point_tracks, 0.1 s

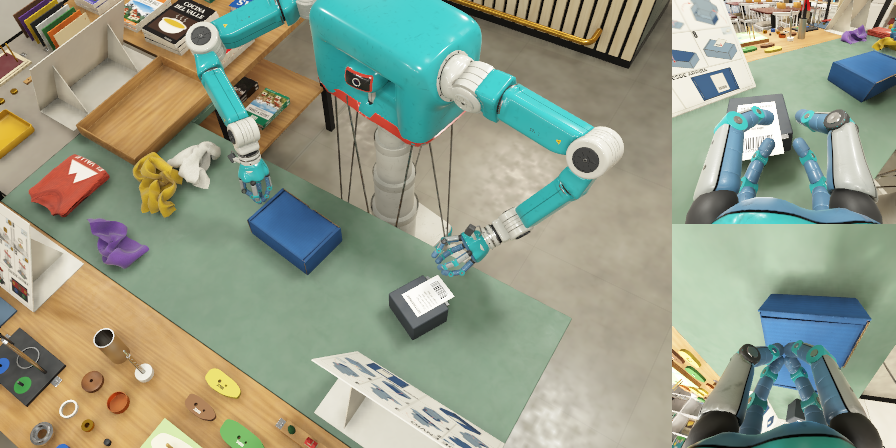R -219 -74 1731, 12 79 61, 99 -11 -5, 5, tips 0 -9 123, 9 0 123, 0 9 124, -9 0 124. L 271 101 1565, -86 49 18, -51 -84 -19, 36, tips 0 26 123, 24 0 123, 0 -24 123, -24 0 123. Base. Camera 1501, -8 -56 -82
0: (250.0, 161.4, 1.659)
1: (254.2, 197.5, 1.732)
2: (262.8, 196.5, 1.731)
3: (0.000, -0.009, 0.123)
4: (0.009, 0.000, 0.123)
5: (0.000, 0.009, 0.124)
6: (-0.009, 0.000, 0.124)
10: (481.6, 239.9, 1.543)
11: (434.6, 253.2, 1.559)
12: (445.1, 271.2, 1.570)
13: (0.000, 0.026, 0.123)
14: (0.024, 0.000, 0.123)
15: (0.000, -0.024, 0.123)
16: (-0.024, 0.000, 0.123)
base: (0.000, 0.000, 0.000)

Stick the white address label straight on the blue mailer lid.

0: (250.3, 161.4, 1.659)
1: (255.3, 197.4, 1.732)
2: (262.1, 196.6, 1.731)
3: (0.000, -0.004, 0.123)
4: (0.004, 0.000, 0.123)
5: (0.000, 0.003, 0.123)
6: (-0.003, 0.000, 0.123)
10: (500.3, 245.3, 1.546)
11: (452.8, 257.2, 1.564)
12: (463.0, 275.8, 1.573)
13: (0.000, 0.026, 0.124)
14: (0.026, 0.000, 0.123)
15: (0.000, -0.026, 0.123)
16: (-0.026, 0.000, 0.123)
